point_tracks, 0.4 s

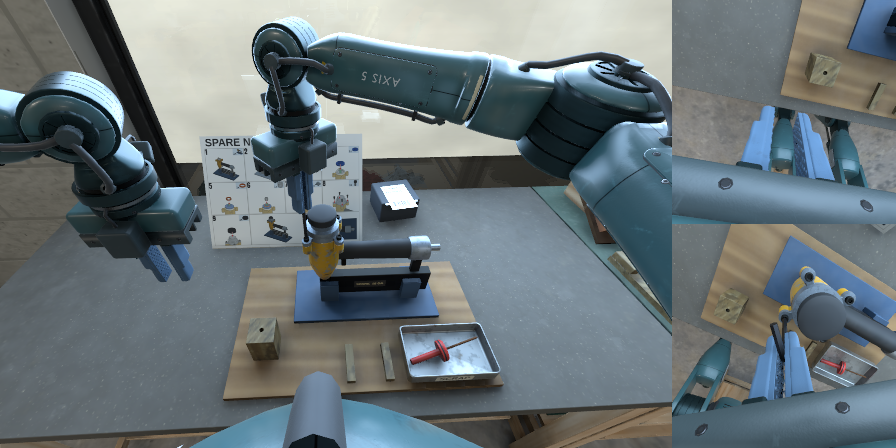R -54 -33 455, 0 74 67, 72 -46 52, 4. L -218 63 384, 1 73 68, 100 -3 3, 19. Base. Head -3 42. Camera 593, 0 -74 -67
0: (294.1, 129.3, 0.375)
1: (294.9, 205.2, 0.448)
2: (306.8, 198.8, 0.461)
10: (128.2, 199.4, 0.303)
11: (187.6, 269.1, 0.385)
12: (157.9, 270.2, 0.384)
base: (0.000, 0.000, 0.000)
head: (-0.052, 0.739)

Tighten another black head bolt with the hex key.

0: (294.1, 133.5, 0.378)
1: (295.8, 207.3, 0.454)
2: (306.4, 202.4, 0.463)
10: (128.4, 199.4, 0.303)
11: (187.8, 269.0, 0.385)
12: (158.1, 270.2, 0.384)
